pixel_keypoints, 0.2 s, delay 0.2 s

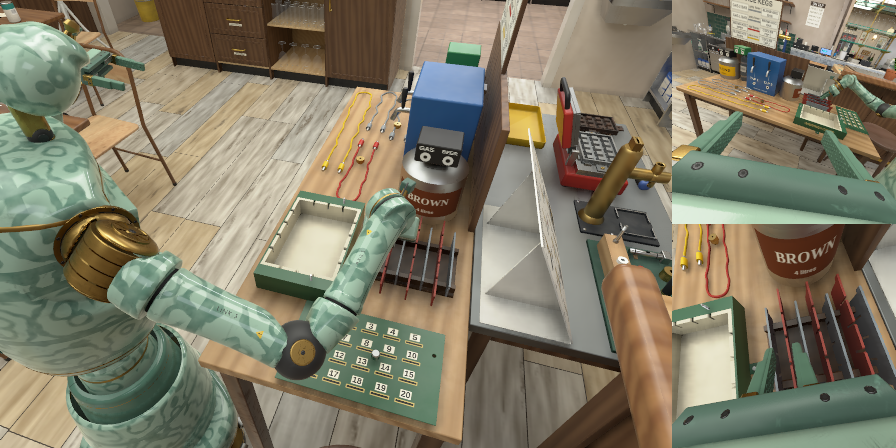R 131 22 924, 15 20 97, 96 20 -18, 24. L -545 -392 1034, 97 20 10, -7 70 -71, 110. Base. Camera 769, 0 -72 -69

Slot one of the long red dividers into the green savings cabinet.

R553513551546523545563529544 L248261500
